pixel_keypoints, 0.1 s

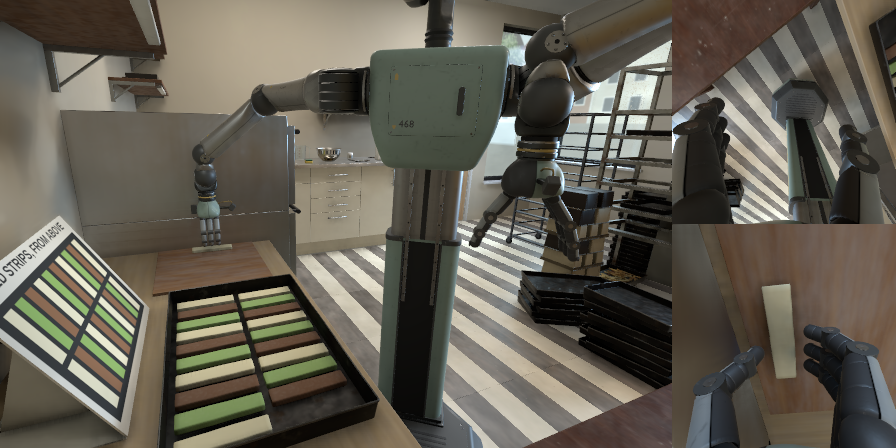R -461 54 1308, -1 96 28, 35 27 -90, 46, tips 0 -33 145, 23 31 147, 0 31 147, -23 31 147. L 325 34 621, -1 96 27, -96 -9 25, 126, tips 0 76 145, 23 -74 147, 0 -74 147, -23 -74 147. Base. Camera 472, 2 -96 -27

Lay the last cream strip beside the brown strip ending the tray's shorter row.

R372476505375518508375529501t500500500i500500500m500499500r500500500 L694425500639521500730533500 B500500500
